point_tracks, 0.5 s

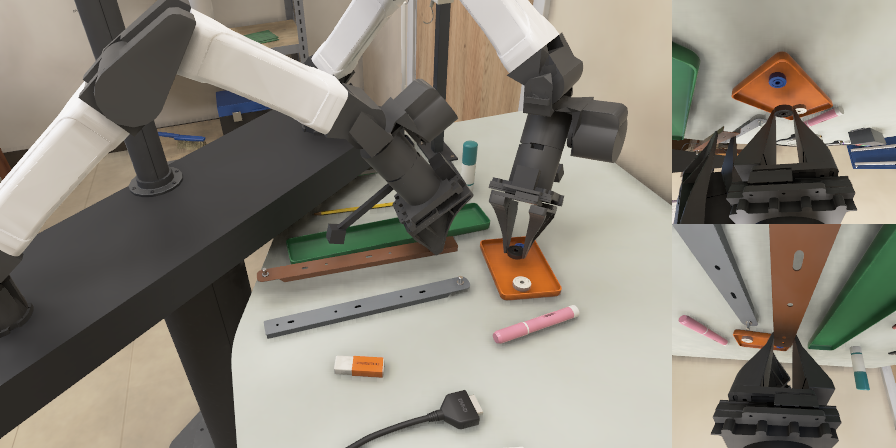R 144 28 779, 64 56 52, -15 -58 80, 26. L 266 36 769, -24 96 12, 84 27 -47, 24. Camera 544, -8 -80 -60
0: (383.8, 194.5, 0.716)
1: (436.2, 251.4, 0.761)
2: (427.1, 232.8, 0.797)
10: (539.1, 167.8, 0.755)
11: (530.7, 251.7, 0.759)
12: (500.8, 243.0, 0.780)

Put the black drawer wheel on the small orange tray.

0: (383.7, 194.5, 0.716)
1: (435.0, 249.3, 0.765)
2: (427.9, 234.8, 0.793)
10: (539.3, 179.8, 0.764)
11: (527.4, 261.7, 0.769)
12: (504.6, 254.8, 0.785)
